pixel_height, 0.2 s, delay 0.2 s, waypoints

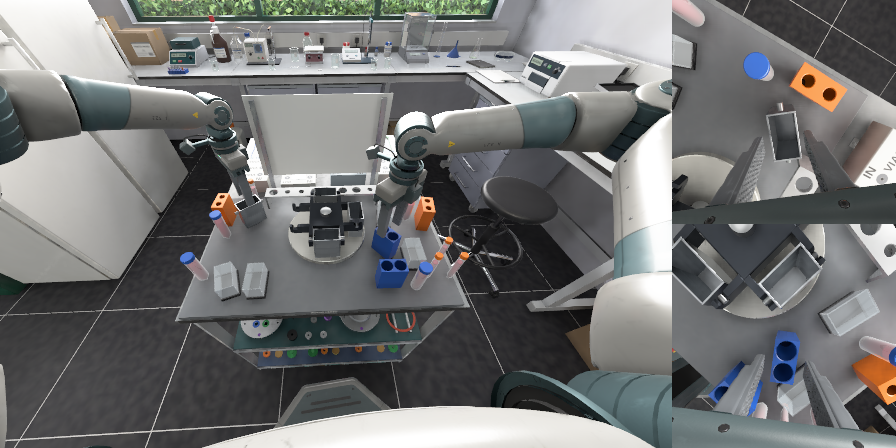R 148 467 406, 0 100 0, 75 0 67, 56. L -289 476 541, 0 100 0, -64 0 77, 55. Base. Camera 600, 0 75 66, 100 0 0

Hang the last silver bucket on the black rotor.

R389225133500501500500 L246200104500501500507 B500500500
